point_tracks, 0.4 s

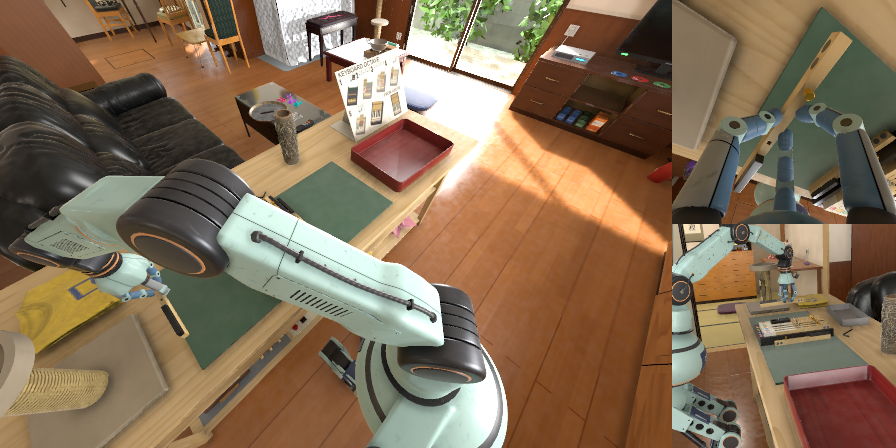R -476 171 587, -2 57 82, 69 -59 42, 20, tips 0 -11 147, 18 12 147, -17 12 147. Base. Camera 673, 0 -57 -82
0: (117.5, 270.1, 0.488)
1: (145.4, 293.8, 0.578)
2: (161.0, 283.0, 0.595)
3: (0.000, -0.011, 0.147)
4: (0.018, 0.012, 0.147)
5: (-0.017, 0.012, 0.147)
base: (0.000, 0.000, 0.000)

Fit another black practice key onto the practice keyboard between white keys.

0: (155.5, 236.2, 0.504)
1: (179.4, 262.2, 0.598)
2: (188.4, 256.2, 0.608)
3: (0.000, 0.005, 0.139)
4: (0.012, 0.002, 0.143)
5: (-0.013, 0.002, 0.143)
